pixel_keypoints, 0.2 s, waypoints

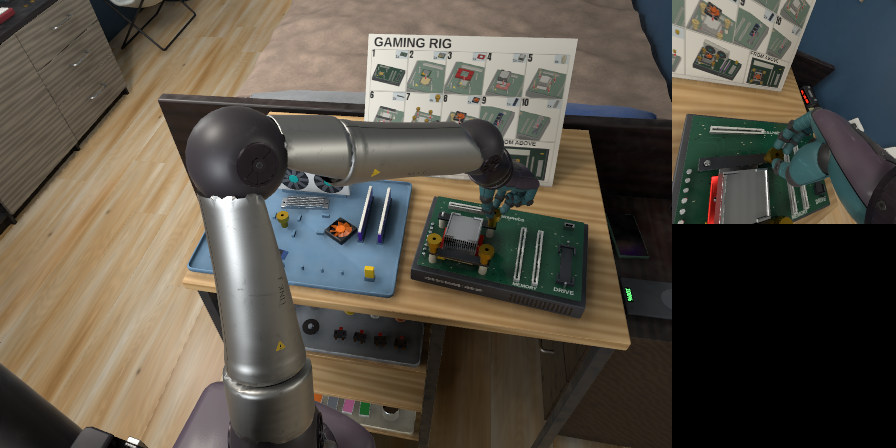R 286 -28 885, 7 69 72, 78 -49 39, 12, tips 15 33 124, 24 60 125, 6 61 126, -10 40 66, -21 39 60. Base. Camera 774, -8 -68 -73

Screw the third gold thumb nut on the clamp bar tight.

R669395496657481496659466500t500499500i500500500m500498499r499500500l501500500 B500500500
